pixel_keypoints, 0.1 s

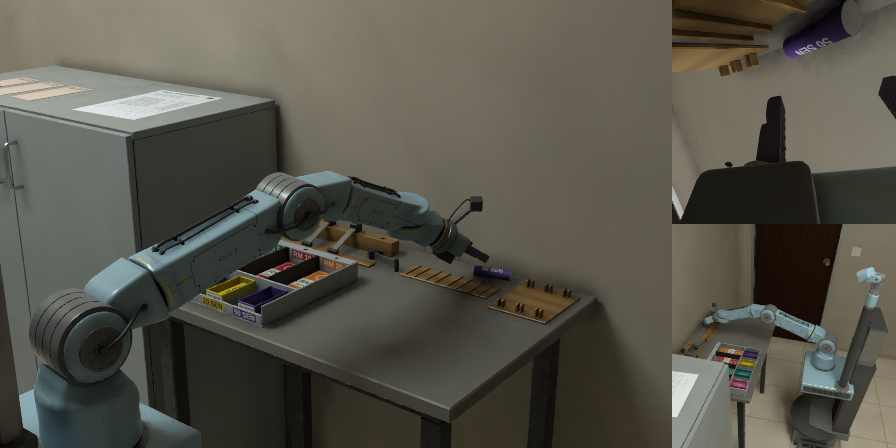R 296 65 1833, 82 41 39, -27 -31 91, 72. Base. Camera 724, -1 -95 -32

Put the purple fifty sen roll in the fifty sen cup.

R597513501654561501634537501
